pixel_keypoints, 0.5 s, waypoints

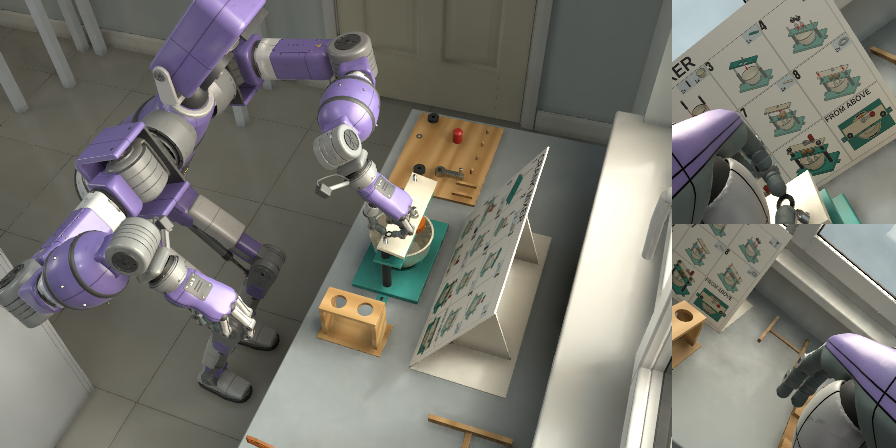R -191 171 1254, 8 66 74, 95 18 -26, 68, tips 15 5 125, 24 88 126, 6 88 125, -10 40 66. L 108 22 1462, 8 66 75, -92 -24 30, 4, tips 18 -33 107, 18 -58 107, 6 -45 64, -10 -43 57. Base. Camera 1287, -8 -66 -75

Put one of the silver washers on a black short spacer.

R373585500366640499410655501t500500500i500500500m500500500r500500499 L551456500543515500552519502t500496498i500504498m500500500r500500500 B500500500
